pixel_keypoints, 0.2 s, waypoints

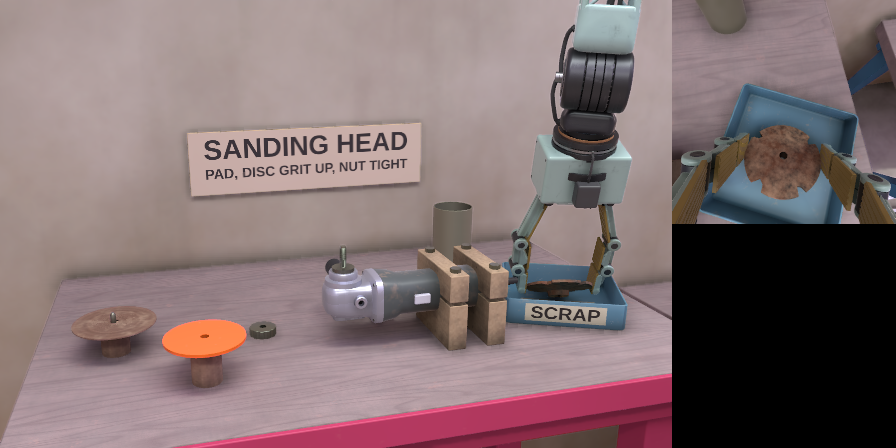R 363 89 1118, 2 85 53, 100 1 -5, 104. Camera 437, -1 -96 -27

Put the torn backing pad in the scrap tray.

R731486500678579500760580500
